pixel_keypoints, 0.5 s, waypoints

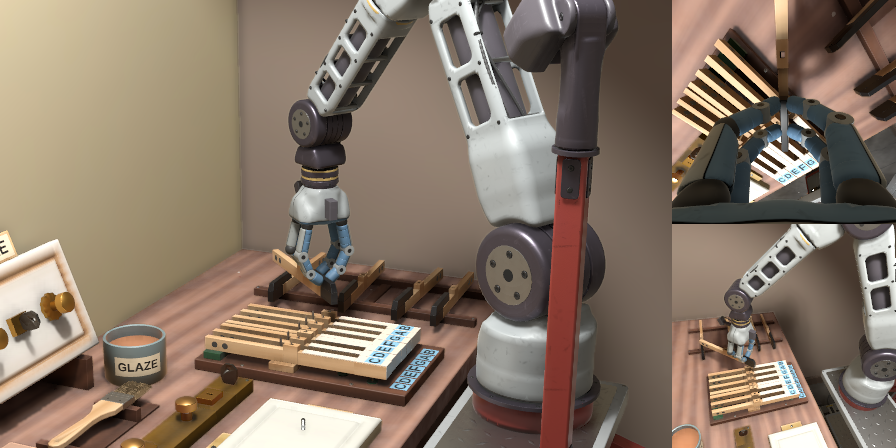R -27 79 1825, -1 96 29, 90 -12 41, 3, tips 19 -10 146, 18 10 146, -18 10 146, -18 -10 146. Camera 708, 1 -96 -28

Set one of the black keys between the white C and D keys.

R486503429482618429488612432t500516492i500476487m500476487r500525487
